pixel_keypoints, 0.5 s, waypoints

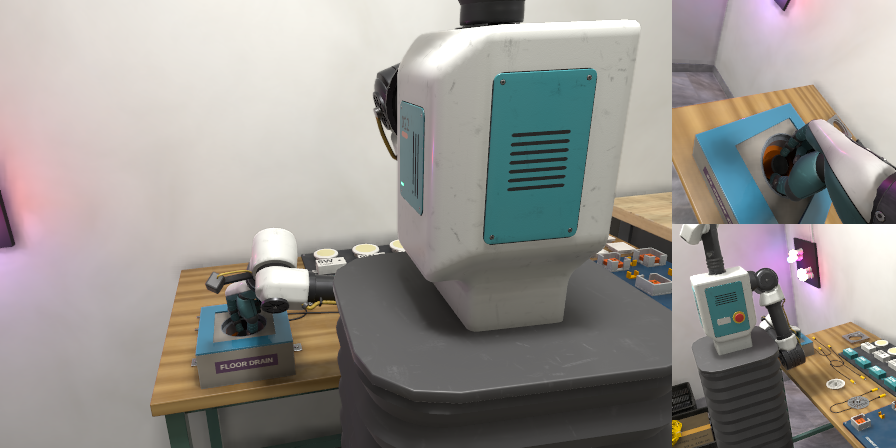R -176 208 952, 2 94 35, -63 -26 73, 16, tips 15 25 125, 15 68 125, 7 44 70, -10 41 63, -22 39 56. Base. Camera 1384, -4 -94 -34

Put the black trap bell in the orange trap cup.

R403565494415657490401641499t500492500i500509501m500500500r500500501l500500500
